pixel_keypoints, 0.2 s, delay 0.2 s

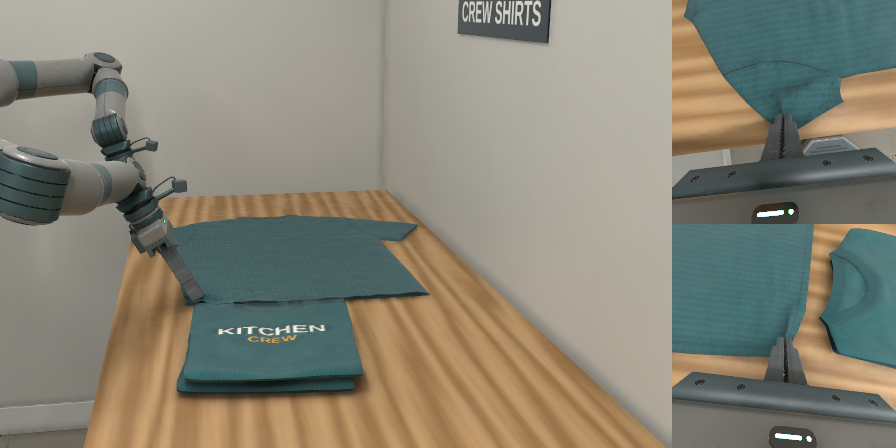R -274 133 1612, 47 83 31, 17 25 -95, 3. L -466 12 2056, 29 91 29, 17 25 -95, 3. Base. Camera 564, 0 -97 -26

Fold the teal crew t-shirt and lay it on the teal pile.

R344493501366573498366577501 L302408493316479494316477491 B500500500
